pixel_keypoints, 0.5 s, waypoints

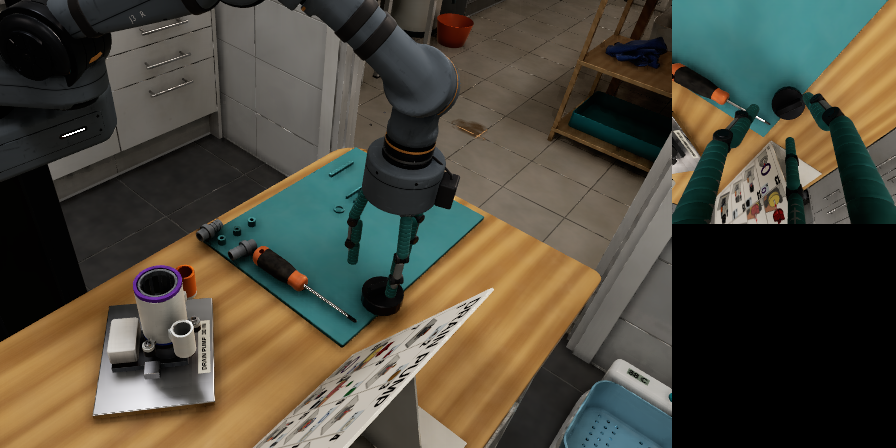R 70 62 832, -10 75 65, 75 -37 54, 78. Base. Camera 672, 8 -75 -65

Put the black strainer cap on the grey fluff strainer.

R562482516529599512568549517
